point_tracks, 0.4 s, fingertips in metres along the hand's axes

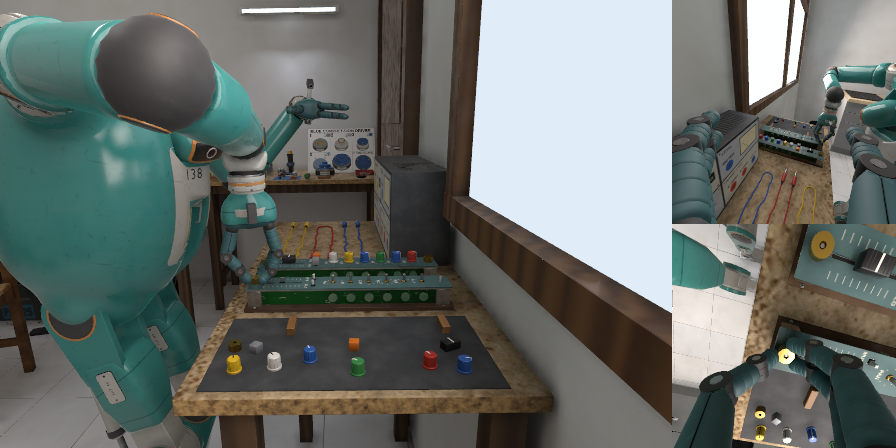R -142 88 703, 3 97 25, 95 -11 30, 8, tips 0 -13 145, 12 11 147, -12 12 147. L -48 -297 1062, 28 30 -91, -96 4 -28, 126, tips 0 75 145, 12 -74 147, -12 -74 147. Base. Camera 314, -2 -97 -25
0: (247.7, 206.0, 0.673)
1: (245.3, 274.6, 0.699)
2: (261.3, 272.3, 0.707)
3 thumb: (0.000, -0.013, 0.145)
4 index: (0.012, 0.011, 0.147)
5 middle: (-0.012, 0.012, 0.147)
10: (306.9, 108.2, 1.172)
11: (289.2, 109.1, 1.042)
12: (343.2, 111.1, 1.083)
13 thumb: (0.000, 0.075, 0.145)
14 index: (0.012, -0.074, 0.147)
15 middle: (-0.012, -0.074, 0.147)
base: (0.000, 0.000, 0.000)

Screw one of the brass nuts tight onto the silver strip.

0: (248.0, 205.8, 0.674)
1: (249.7, 272.1, 0.710)
2: (257.7, 274.3, 0.698)
3 thumb: (0.000, -0.004, 0.142)
4 index: (0.012, 0.005, 0.144)
5 middle: (-0.012, 0.005, 0.144)
10: (306.8, 108.0, 1.171)
11: (289.1, 108.9, 1.041)
12: (343.1, 110.9, 1.082)
